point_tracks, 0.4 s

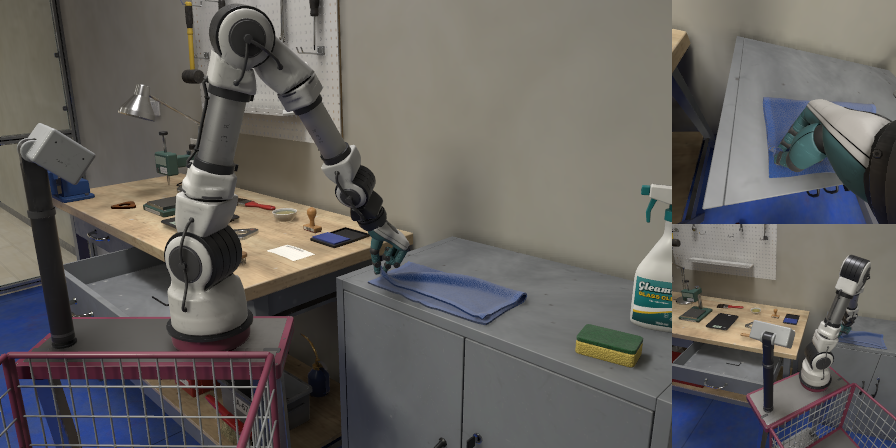R 108 104 1362, -19 88 43, 96 7 27, 0, tips 15 37 125, 17 53 126, 7 45 62, -10 43 56. Camera 684, -3 -96 -28
0: (393.5, 222.4, 1.310)
1: (377.6, 267.9, 1.359)
2: (385.7, 268.3, 1.365)
3: (0.015, 0.037, 0.125)
4: (0.017, 0.053, 0.126)
5: (0.007, 0.045, 0.062)
6: (-0.010, 0.043, 0.056)

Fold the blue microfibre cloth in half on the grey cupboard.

0: (393.7, 221.6, 1.310)
1: (377.7, 267.1, 1.359)
2: (385.8, 267.5, 1.365)
3: (0.017, 0.057, 0.117)
4: (0.020, 0.035, 0.118)
5: (0.007, 0.044, 0.065)
6: (-0.010, 0.042, 0.058)
